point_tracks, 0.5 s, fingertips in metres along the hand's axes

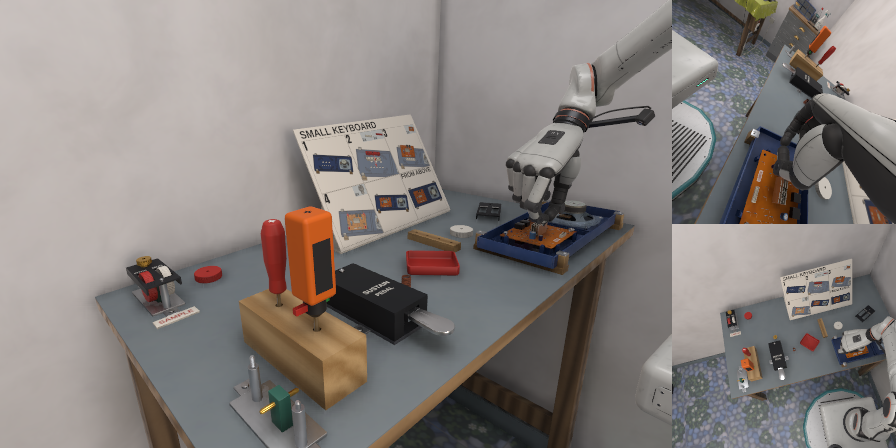R 416 -3 817, 2 94 34, -84 20 -51, 0, tips 24 54 155, 26 77 157, 10 64 89, -14 61 80, -31 59 72. Camera 364, -4 -94 -33
0: (551.7, 162.1, 0.776)
1: (545.3, 220.5, 0.822)
2: (539.5, 222.5, 0.812)
3 thumb: (0.024, 0.054, 0.155)
4 index: (0.026, 0.077, 0.157)
5 middle: (0.010, 0.064, 0.089)
6 ring: (-0.014, 0.061, 0.080)
7 little: (-0.031, 0.059, 0.072)

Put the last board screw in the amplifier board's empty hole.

0: (556.9, 177.3, 0.781)
1: (551.6, 234.9, 0.824)
2: (546.4, 237.2, 0.813)
3 thumb: (0.025, 0.063, 0.151)
4 index: (0.028, 0.068, 0.152)
5 middle: (0.010, 0.064, 0.088)
6 ring: (-0.014, 0.061, 0.079)
